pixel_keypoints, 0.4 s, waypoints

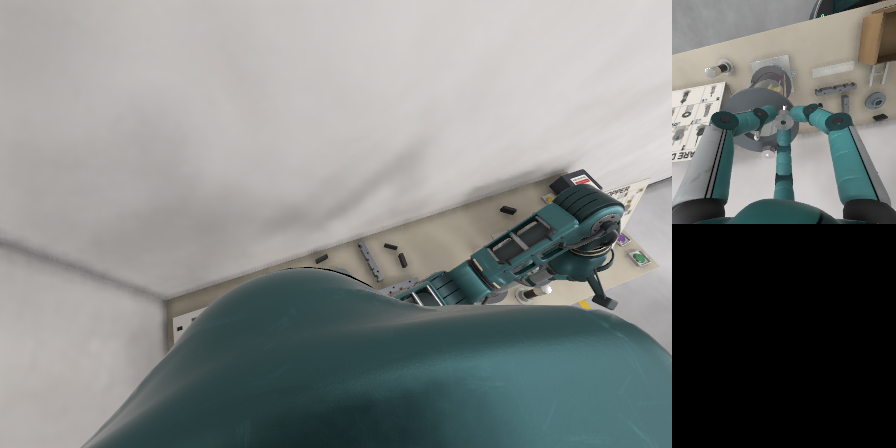R 450 111 588, 0 47 88, -92 -34 18, 19, tips 0 -19 152, 15 9 152, -15 9 152. Base. Head -20 62. Camera 1700, 0 -47 -88

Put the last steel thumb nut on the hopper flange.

R730543517695574516685568512t500509496i488492493m514492492 B500500500
